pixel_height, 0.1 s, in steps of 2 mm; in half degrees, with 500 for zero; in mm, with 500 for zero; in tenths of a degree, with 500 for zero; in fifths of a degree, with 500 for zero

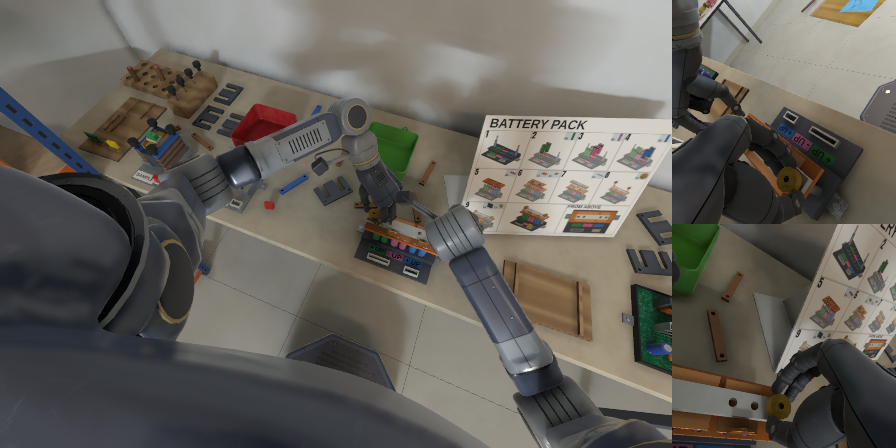R 241 606 287, -1 100 0, 67 1 74, 21, tips 14 27 124, 23 64 125, 5 63 125, -10 41 57, -22 41 51. L 90 608 350, 0 100 0, -68 0 74, 21, tips 17 -28 124, 24 -64 125, 7 -64 125, -10 -40 59, -22 -40 53. Base. Head 22 62. Camera 1557, 0 88 47, 100 0 0

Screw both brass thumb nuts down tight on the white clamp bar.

R440236476499459500506t500497500i500504500m500503500r500500500l500500500 L373212475500459500506t499504500i499497500m500497500r500499499l500500500 B500500500 E500500
